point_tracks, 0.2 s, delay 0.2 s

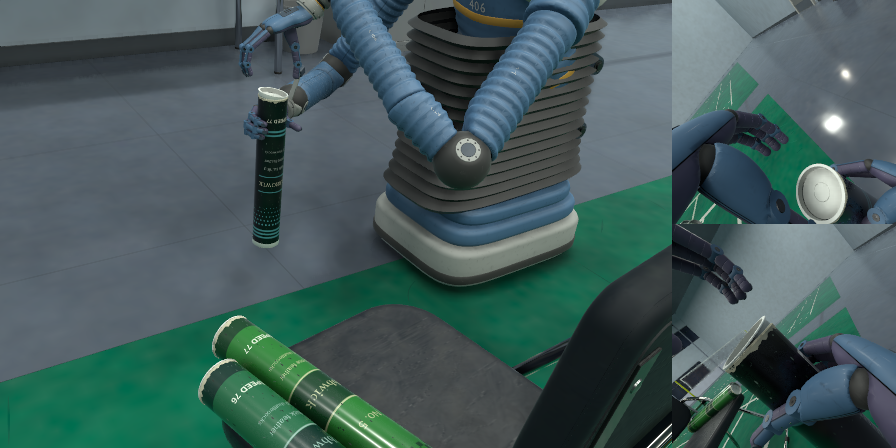R -126 -227 1531, 38 48 -79, -92 10 -38, 65, tips 10 4 144, 22 85 142, 6 82 142, -10 87 138. L -141 -341 1483, -20 88 44, 89 -3 45, 104, tips 15 16 141, 23 -102 142, 6 -103 142, -10 -103 137. Camera 1080, 7 -86 -50
0: (264.9, 107.3, 1.626)
1: (297.6, 124.0, 1.547)
2: (262.7, 125.7, 1.515)
3: (0.010, 0.004, 0.144)
4: (0.022, 0.085, 0.142)
5: (0.006, 0.082, 0.142)
6: (-0.010, 0.087, 0.138)
10: (280.4, 15.9, 1.430)
11: (297.0, 72.5, 1.511)
12: (245.4, 68.2, 1.454)
13: (0.015, 0.016, 0.141)
14: (0.023, -0.102, 0.142)
15: (0.006, -0.103, 0.142)
16: (-0.010, -0.103, 0.137)

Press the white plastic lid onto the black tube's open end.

0: (264.9, 107.2, 1.626)
1: (294.6, 124.2, 1.545)
2: (265.8, 125.5, 1.518)
3: (0.012, 0.026, 0.146)
4: (0.021, 0.068, 0.140)
5: (0.006, 0.076, 0.140)
6: (-0.010, 0.083, 0.137)
10: (284.4, 27.2, 1.448)
11: (297.4, 82.9, 1.525)
12: (251.1, 78.2, 1.472)
13: (0.015, 0.013, 0.141)
14: (0.023, -0.096, 0.142)
15: (0.006, -0.096, 0.142)
16: (-0.010, -0.096, 0.137)
